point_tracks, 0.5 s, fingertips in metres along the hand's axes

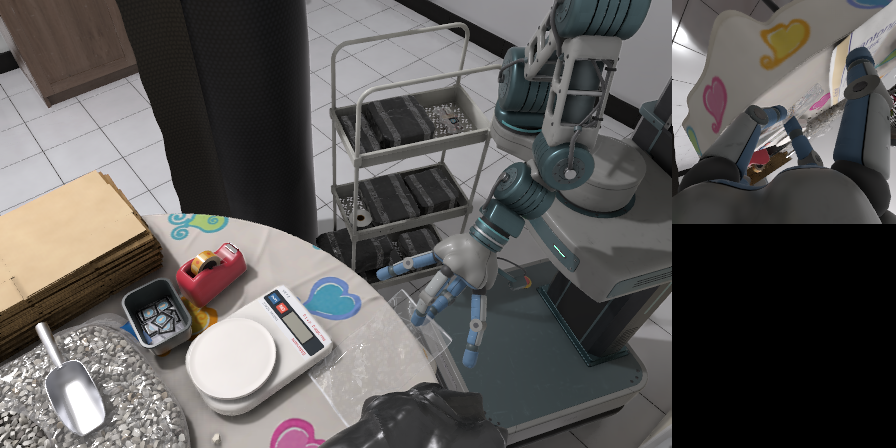R 149 155 872, -56 79 26, -57 -13 -81, 0, tips 0 -7 160, 103 0 153, 0 11 161, -106 0 152. Camera 824, -1 -65 -76
0: (467.1, 259.7, 0.841)
1: (425.5, 314.4, 0.880)
2: (420.5, 314.5, 0.864)
3 thumb: (0.000, -0.007, 0.160)
4 index: (0.103, 0.000, 0.153)
5 middle: (0.000, 0.011, 0.161)
6 ring: (-0.106, 0.000, 0.152)

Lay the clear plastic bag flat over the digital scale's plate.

0: (467.4, 258.1, 0.838)
1: (425.6, 313.0, 0.877)
2: (420.6, 313.2, 0.860)
3 thumb: (0.000, 0.004, 0.154)
4 index: (0.099, 0.000, 0.155)
5 middle: (0.000, -0.007, 0.152)
6 ring: (-0.098, 0.000, 0.156)
